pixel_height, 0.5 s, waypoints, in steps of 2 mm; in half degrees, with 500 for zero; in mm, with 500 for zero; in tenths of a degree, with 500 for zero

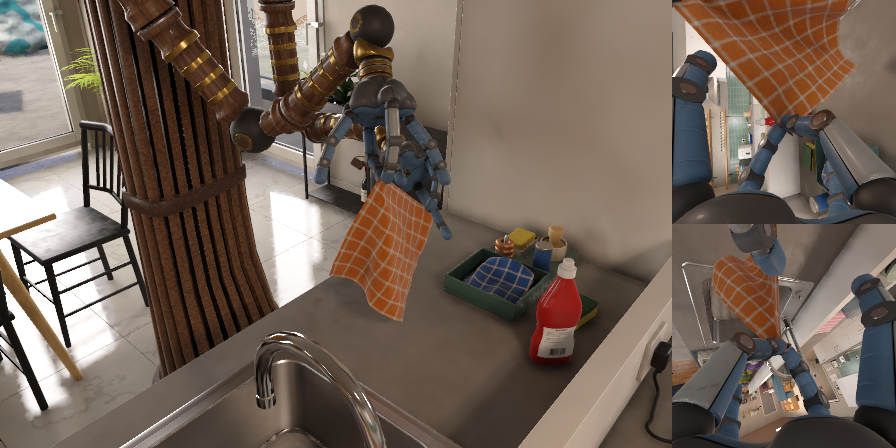R 74 412 921, 5 78 -62, 30 -61 -74, 0, tips 0 -9 175, 115 0 177, 1 7 175, -116 0 177. L 170 547 1056, 24 33 -91, -83 56 -2, 0, tips 0 7 176, 115 0 177, 0 -8 176, -115 0 177. Base. Camera 1686, -1 48 88, 100 3 0

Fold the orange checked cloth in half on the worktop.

R367185627501493495500t500513492i500500500m499480486r499500499 L418199575522510487500t500486491m500522485r499500500 B500500500
